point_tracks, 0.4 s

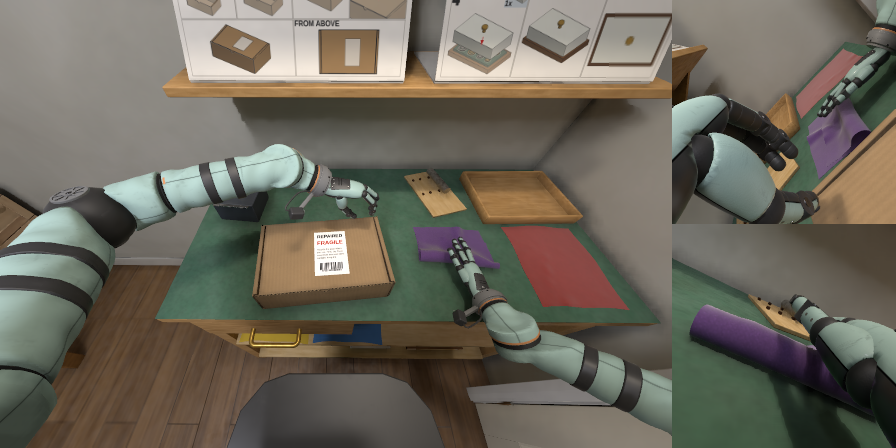R 295 124 595, -27 8 96, 26 -95 15, 24, tips 47 87 63, 22 118 85, 4 129 86. L 60 -26 520, 39 55 73, -92 27 29, 29, tips 12 -19 104, 18 -60 105, 3 -60 105. Base. Head 0 43. Camera 537, 0 -62 -79
0: (488.2, 276.2, 0.480)
1: (444.8, 277.7, 0.592)
2: (447.8, 261.5, 0.598)
3: (0.047, 0.087, 0.063)
4: (0.022, 0.118, 0.085)
5: (0.004, 0.129, 0.086)
10: (341.9, 174.8, 0.431)
11: (351.1, 214.6, 0.526)
12: (371.1, 208.7, 0.513)
13: (0.012, -0.019, 0.104)
14: (0.018, -0.060, 0.105)
15: (0.003, -0.060, 0.105)
base: (0.000, 0.000, 0.000)
head: (-0.002, 0.751)

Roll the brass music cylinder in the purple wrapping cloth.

0: (487.8, 276.8, 0.482)
1: (444.5, 278.2, 0.594)
2: (447.5, 262.0, 0.600)
4: (0.022, 0.120, 0.081)
10: (341.8, 174.8, 0.431)
11: (351.1, 214.6, 0.527)
12: (371.1, 208.6, 0.512)
13: (0.013, -0.019, 0.104)
14: (0.018, -0.059, 0.105)
head: (-0.003, 0.751)
